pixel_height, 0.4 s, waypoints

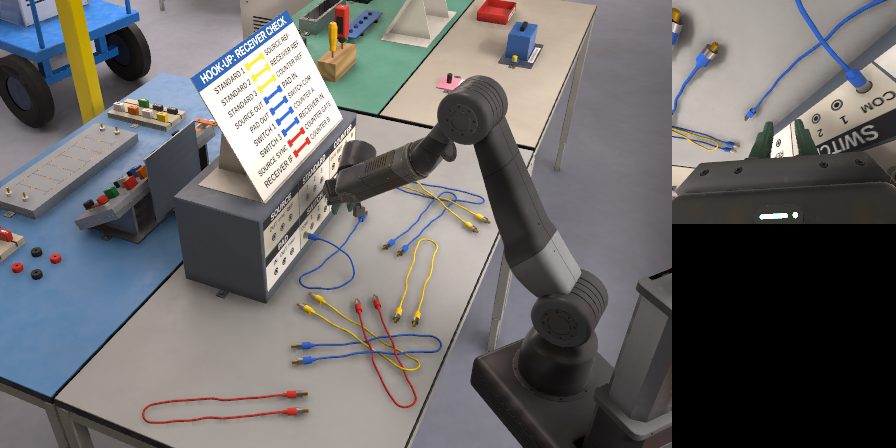R 19 1042 1462, -14 89 44, -95 1 -31, 30. Camera 1136, 0 60 80, 100 0 0

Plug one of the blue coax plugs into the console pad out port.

R356200077500564500500
